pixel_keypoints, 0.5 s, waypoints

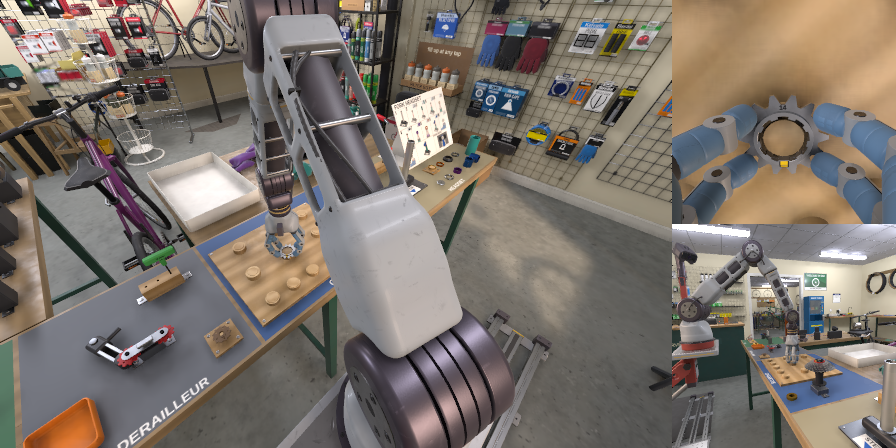R -153 76 816, 0 75 66, 100 -4 5, 35, tips 19 -24 146, 18 27 147, -18 26 147, -18 -27 147. Base. Camera 631, 0 -75 -67

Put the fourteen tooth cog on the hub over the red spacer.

R446479483445525485458524485t499512496i500478493m500479493r500521493 B500500500
